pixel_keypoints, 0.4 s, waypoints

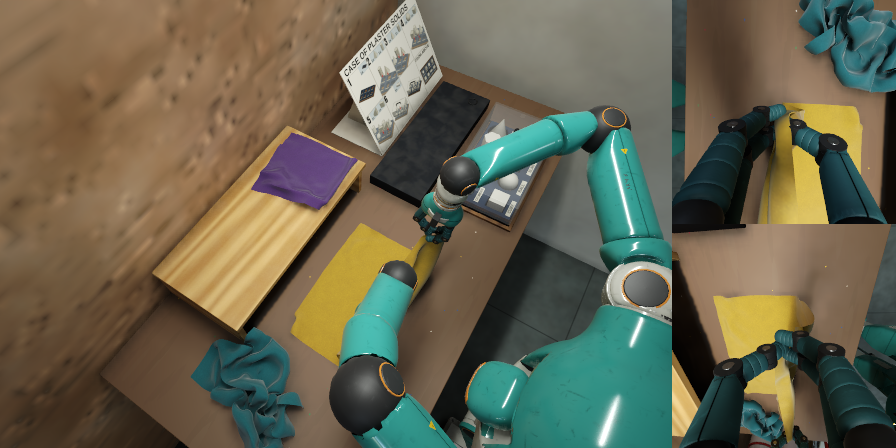R 218 20 1054, -5 47 88, 84 49 -21, 0, tips 0 -3 142, 12 -2 144, -12 5 146. L 52 271 982, -26 72 65, -83 -51 24, 0, tips 0 -1 143, 12 -6 147, -12 -2 147. Base. Camera 1121, -4 -51 -86

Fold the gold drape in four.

R586467532571502529578508529t500517489i500487492m500482490 L525629519506672520514680520t500480488i500521489m500520489 B500500500
